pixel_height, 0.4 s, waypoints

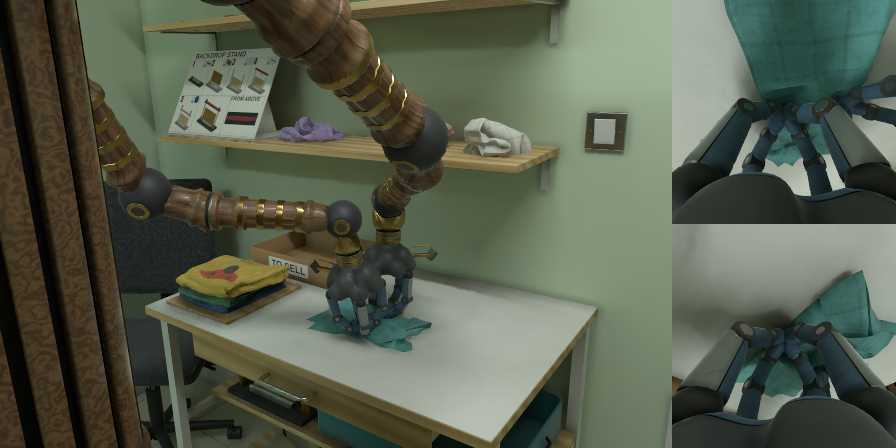R 101 603 1289, -3 100 -5, -61 -6 -79, 0, tips 0 -10 174, 10 0 173, 0 10 173, -10 0 173. L 39 602 1205, 13 98 16, -14 -14 98, 1, tips 0 11 175, 9 0 173, -1 -10 173, -10 1 173. Base. Camera 617, -1 28 96, 100 4 0

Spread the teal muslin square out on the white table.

R385303040503500498500t500514491i478500484m500478484r522500484 L361318041503500498499t500495497i494500495m501506496r506499495 B500500500
